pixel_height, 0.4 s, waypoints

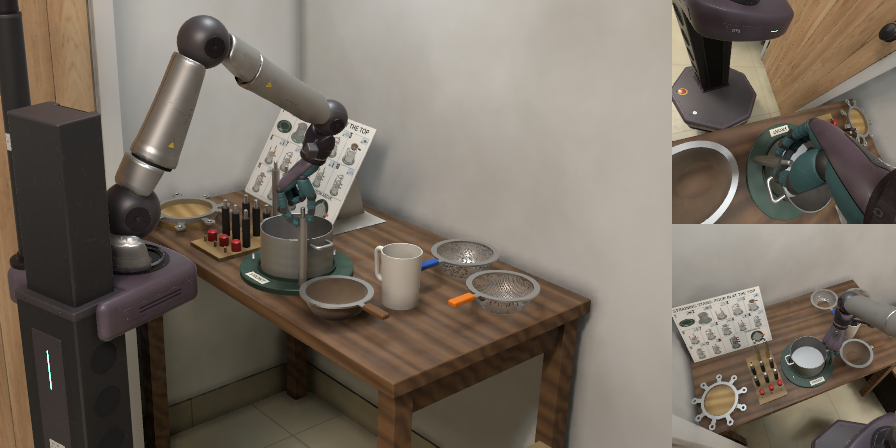R -65 760 1972, 25 97 -5, -95 26 19, 15, tips 15 31 124, 24 60 125, 6 62 125, -10 40 63, -21 39 56. Base. Camera 937, 0 36 93, 100 -1 0

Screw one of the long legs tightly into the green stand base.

R302218177500623500485t502509498i499496499m500495498r500500496l501501497 B500500500
